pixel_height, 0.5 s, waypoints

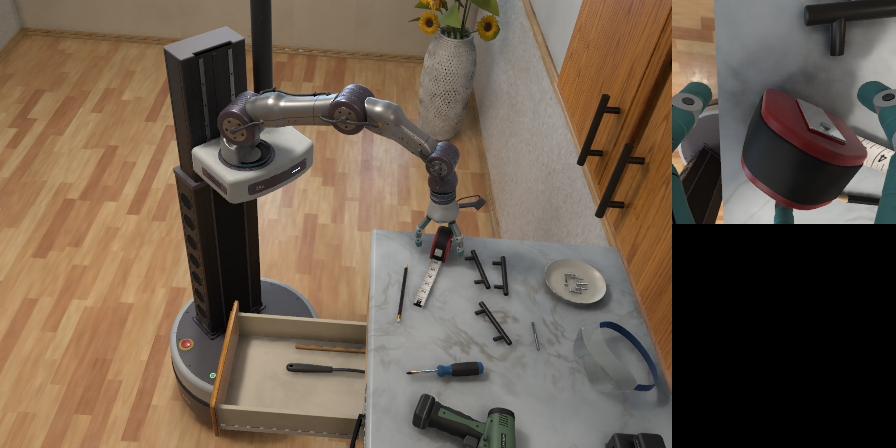R 311 1074 1122, 16 99 -7, -45 1 -89, 104, tips 0 -58 123, 51 30 123, -50 29 123. Camera 1461, 3 68 73, 100 -5 0

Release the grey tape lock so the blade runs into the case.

R441232405487489478501t500500500i500500500m499500500
